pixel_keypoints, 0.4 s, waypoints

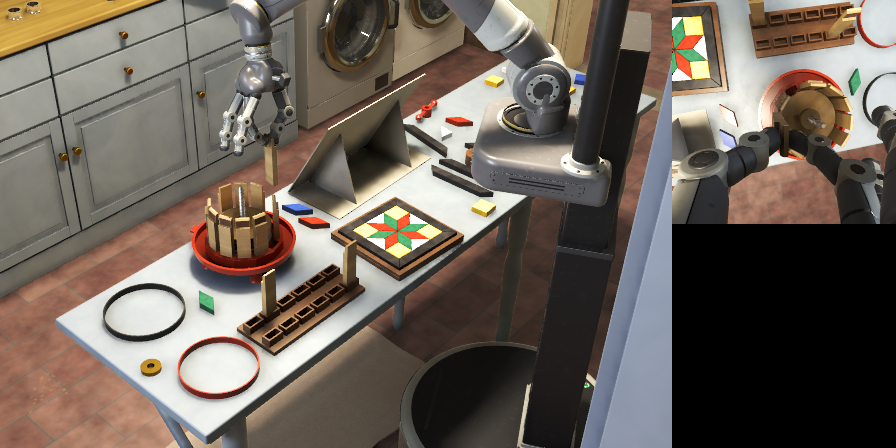R -152 -198 2092, 9 93 35, -81 27 -52, 2, tips 0 -14 175, 30 95 177, 0 11 177, -30 96 176. Base. Camera 2147, 1 -81 -58

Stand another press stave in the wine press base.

R428344526436418525431420526t500514494i500500500m500479489r500499501 B500500500
